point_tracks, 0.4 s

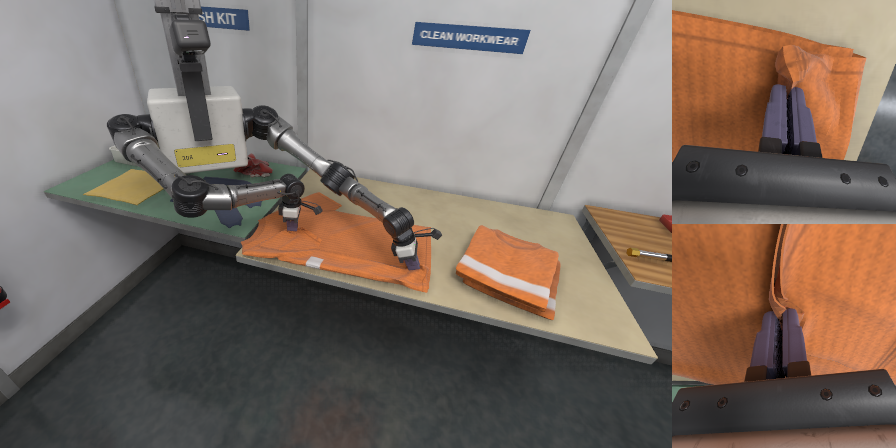R -166 11 1242, -5 82 57, -5 56 -82, 4. L 258 137 1084, 38 82 43, -26 54 -80, 2. Base. Camera 1555, 5 -82 -57
0: (290.8, 198.6, 1.174)
1: (292.0, 224.0, 1.251)
2: (291.0, 227.6, 1.232)
10: (402.1, 235.1, 1.033)
11: (412.3, 266.3, 1.075)
12: (412.7, 262.0, 1.093)
base: (0.000, 0.000, 0.000)

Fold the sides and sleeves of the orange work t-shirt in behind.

0: (291.2, 198.8, 1.177)
1: (292.9, 222.2, 1.265)
2: (290.9, 229.7, 1.224)
10: (401.8, 235.7, 1.038)
11: (411.6, 269.5, 1.069)
12: (412.7, 259.9, 1.109)
